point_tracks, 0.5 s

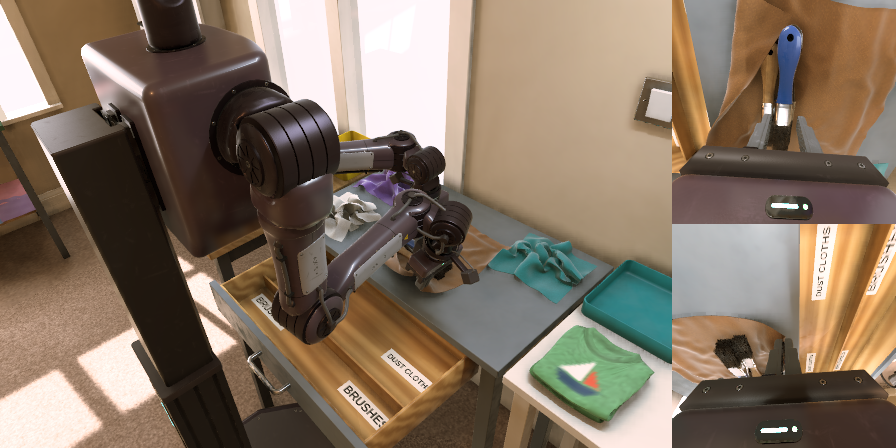R 189 127 1064, -11 61 78, -79 43 -45, 2. L 217 38 1184, 11 80 59, 78 -44 45, 36. Base. Camera 1613, -10 -80 -59
0: (436.7, 249.8, 0.970)
1: (425.2, 278.6, 1.069)
2: (418.0, 283.6, 1.059)
10: (424.6, 197.4, 1.113)
11: (432.4, 233.3, 1.196)
12: (416.4, 243.7, 1.171)
base: (0.000, 0.000, 0.000)

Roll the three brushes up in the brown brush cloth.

0: (436.9, 249.8, 0.970)
1: (425.6, 278.5, 1.069)
2: (417.9, 283.8, 1.059)
10: (419.2, 193.9, 1.118)
11: (427.4, 229.7, 1.202)
12: (411.3, 240.0, 1.177)
